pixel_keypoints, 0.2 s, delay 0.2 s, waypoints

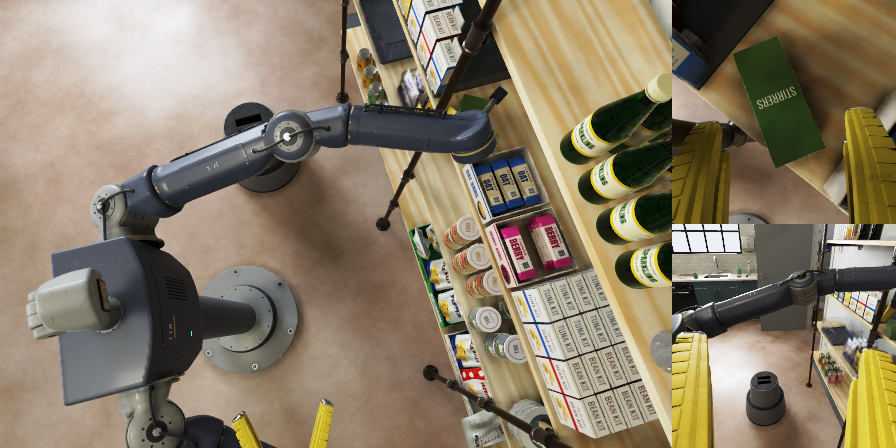R -86 298 657, -14 -95 29, 99 -10 13, 110. L 329 -234 991, 31 -28 91, 85 51 -13, 94. Camera 992, 0 -23 -97

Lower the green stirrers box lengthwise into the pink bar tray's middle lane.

R454879500 L632364535651374532613344531
